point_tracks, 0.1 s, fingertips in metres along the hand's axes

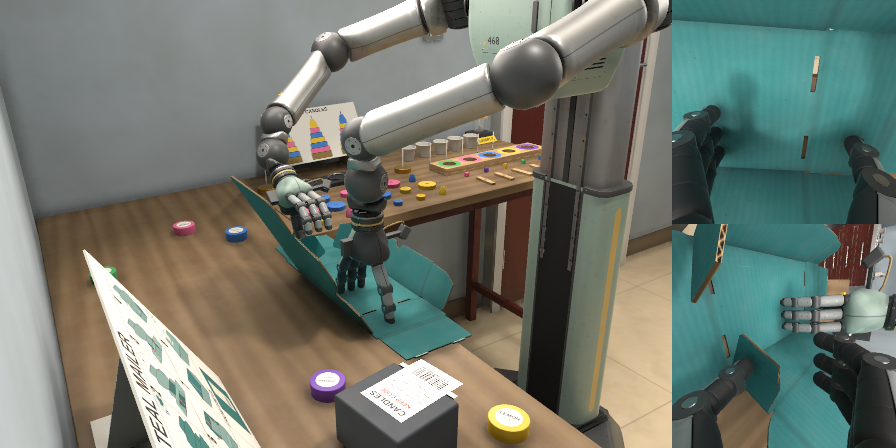R -49 25 1240, 41 78 -46, 25 -59 -77, 60, tips 0 -40 145, 23 38 147, 0 38 146, -23 38 147. L 63 141 1119, 4 93 37, 47 31 -83, 125, tips 0 72 145, 23 -70 147, 0 -70 147, -23 -70 147. Base. Camera 566, -5 -93 -37
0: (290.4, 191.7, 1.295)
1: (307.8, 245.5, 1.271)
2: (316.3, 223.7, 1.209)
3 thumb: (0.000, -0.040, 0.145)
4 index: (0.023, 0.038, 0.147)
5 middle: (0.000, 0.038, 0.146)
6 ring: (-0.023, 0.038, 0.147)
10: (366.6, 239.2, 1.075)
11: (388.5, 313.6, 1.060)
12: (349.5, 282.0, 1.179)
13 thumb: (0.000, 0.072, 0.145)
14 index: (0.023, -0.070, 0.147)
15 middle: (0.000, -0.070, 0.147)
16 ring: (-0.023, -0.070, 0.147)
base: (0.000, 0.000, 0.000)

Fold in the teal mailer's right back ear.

0: (292.9, 195.7, 1.277)
1: (311.2, 250.1, 1.252)
2: (319.2, 228.5, 1.190)
3 thumb: (0.000, -0.039, 0.146)
6 ring: (-0.023, 0.037, 0.147)
10: (367.9, 245.4, 1.080)
11: (387.7, 317.7, 1.071)
12: (352.9, 289.1, 1.179)
13 thumb: (0.000, 0.062, 0.148)
14 index: (0.023, -0.064, 0.149)
15 middle: (0.000, -0.069, 0.148)
